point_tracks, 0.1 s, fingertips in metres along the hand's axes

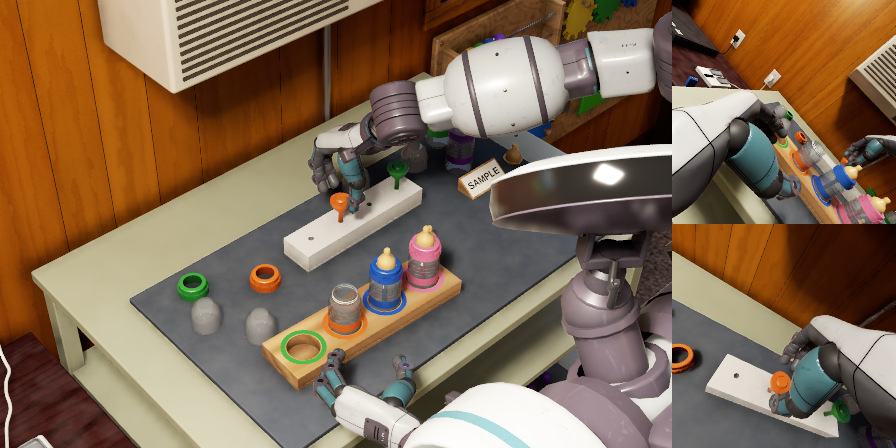R 6 -55 1826, -1 76 65, -61 -52 59, 52, tips 22 22 153, 30 94 154, 5 95 154. L 48 207 1557, 3 -47 88, 100 2 -3, 69, tips 21 -13 153, 29 -102 155, 6 -102 155. Base. Camera 1269, 1 -76 -66
0: (339.6, 135.5, 1.747)
1: (351.4, 202.1, 1.804)
2: (325.9, 181.1, 1.847)
3 thumb: (0.022, 0.022, 0.153)
4 index: (0.030, 0.094, 0.154)
5 middle: (0.005, 0.095, 0.154)
10: (366.4, 413.6, 1.451)
11: (397.0, 363.6, 1.556)
12: (337.2, 361.9, 1.558)
13 thumb: (0.021, -0.013, 0.153)
14 index: (0.029, -0.102, 0.155)
15 middle: (0.006, -0.102, 0.155)
base: (0.000, 0.000, 0.000)

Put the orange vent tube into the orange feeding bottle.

0: (339.6, 140.0, 1.754)
1: (350.0, 205.2, 1.813)
2: (327.0, 186.1, 1.851)
3 thumb: (0.022, 0.025, 0.153)
4 index: (0.030, 0.091, 0.154)
5 middle: (0.005, 0.090, 0.154)
10: (366.4, 413.4, 1.451)
11: (397.2, 363.5, 1.556)
12: (336.9, 361.8, 1.558)
13 thumb: (0.022, -0.013, 0.153)
15 middle: (0.006, -0.103, 0.155)
